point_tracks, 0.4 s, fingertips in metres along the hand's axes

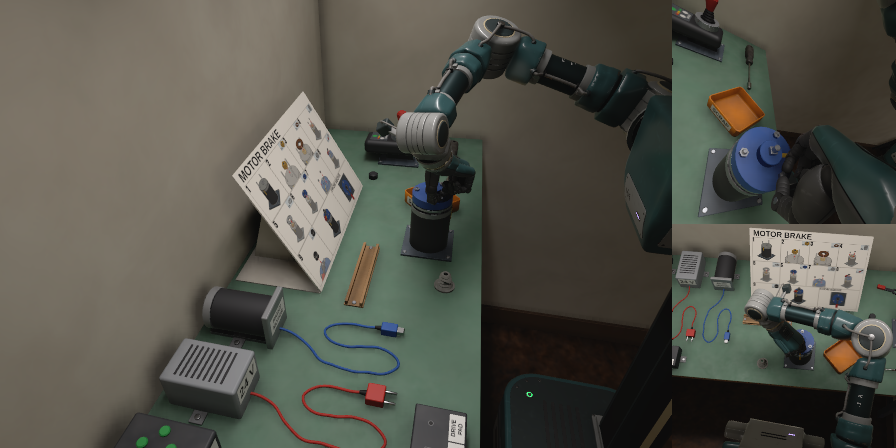R 218 -48 962, 4 80 60, 72 -44 54, 0, tips 18 36 106, 19 57 107, 6 43 72, -10 40 64, -21 39 58. Base. Camera 682, -4 -80 -59
0: (446.2, 148.0, 0.890)
1: (437.2, 201.9, 0.957)
2: (443.0, 197.9, 0.967)
3 thumb: (0.018, 0.036, 0.106)
4 index: (0.019, 0.057, 0.107)
5 middle: (0.006, 0.043, 0.072)
6 ring: (-0.010, 0.040, 0.064)
7 little: (-0.021, 0.039, 0.058)
base: (0.000, 0.000, 0.000)

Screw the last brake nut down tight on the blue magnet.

0: (445.1, 148.9, 0.890)
1: (434.5, 200.6, 0.963)
2: (444.3, 200.8, 0.960)
3 thumb: (0.020, 0.053, 0.096)
4 index: (0.022, 0.042, 0.098)
5 middle: (0.006, 0.043, 0.068)
6 ring: (-0.010, 0.040, 0.060)
7 little: (-0.020, 0.039, 0.055)
